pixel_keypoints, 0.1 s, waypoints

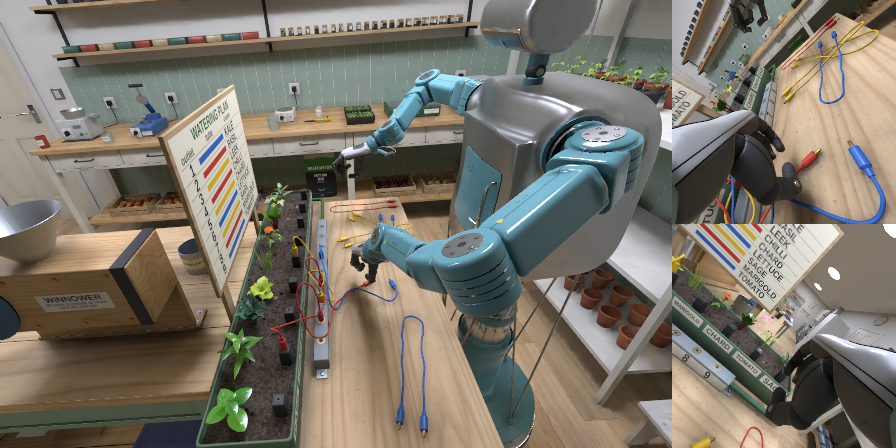R 29 -166 1140, -30 81 51, -95 -23 -19, 12, tips 17 28 106, 18 66 108, 6 44 74. L 75 144 892, -3 84 55, 48 49 -73, 11, tips 17 -29 106, 17 -65 108, 7 -43 74. Base. Camera 652, -7 -84 -54

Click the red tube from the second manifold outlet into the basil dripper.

R518382501513431501502426500t500499501i500500500m500500500 L524532513530588509522577516t500500500i500500500m500500500 B500500500
